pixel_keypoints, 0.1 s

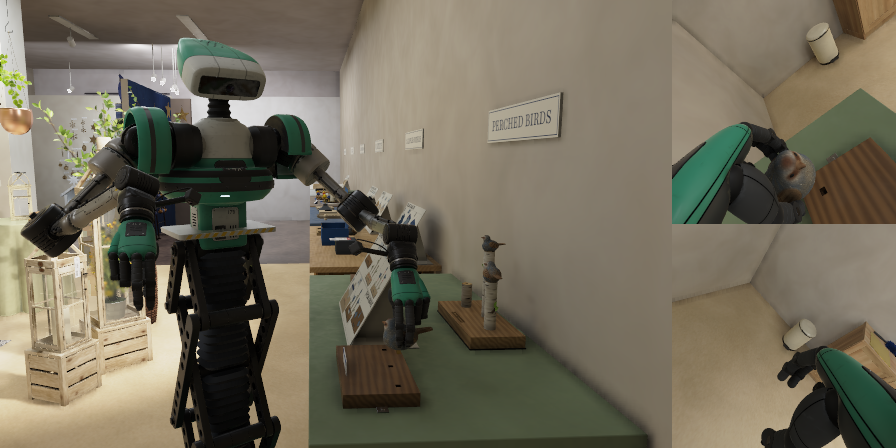R -337 129 882, -1 99 13, 29 13 -95, 57, tips 15 11 125, 24 83 126, 6 83 125, -10 40 66, -21 39 59. L 135 231 1037, 0 99 14, -6 -14 99, 50, tips 15 -15 124, 24 -80 125, 6 -80 125, -10 -43 56, -22 -41 51. Base. Camera 1309, 0 -99 -13

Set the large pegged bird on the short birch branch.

R308507500312597503309616497t500500500m500500500r500501499l500500499 L565572504561649496567661511t502472494i498515498m500514497r500499500l501501500
